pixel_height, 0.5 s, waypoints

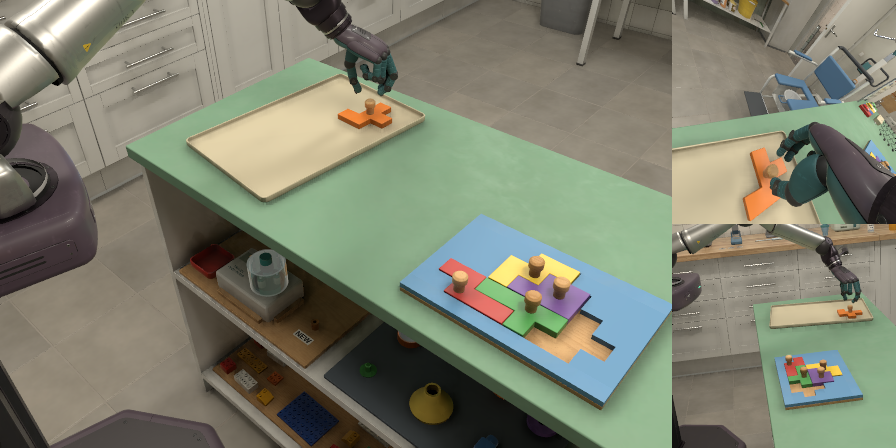R 43 602 1166, 0 100 0, 99 0 -10, 31, tips 15 24 124, 24 70 125, 6 70 126, -10 40 66, -22 39 60. Base. Camera 676, -3 63 77, 100 4 0

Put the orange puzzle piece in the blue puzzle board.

R369093059500500500501t500499500i500500500m500501500l500500499 B500500500
